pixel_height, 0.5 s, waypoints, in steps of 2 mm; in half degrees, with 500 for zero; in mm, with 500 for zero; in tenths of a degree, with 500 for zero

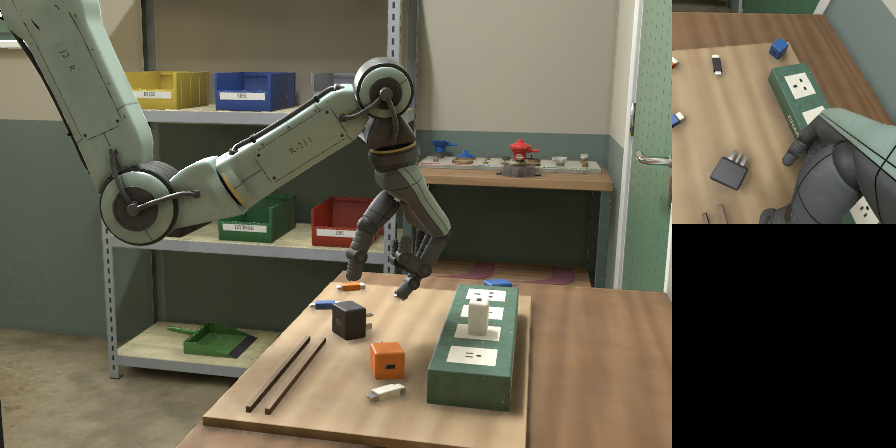R 64 290 1067, -41 91 -8, 85 41 34, 39, tips 19 16 148, 20 96 150, 8 52 90, -13 48 80. Base. Camera 1201, 0 20 98, 100 -1 0

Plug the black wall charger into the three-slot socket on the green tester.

R364278454515436483501t500500500i499500500m500500499r500500500 B500500500
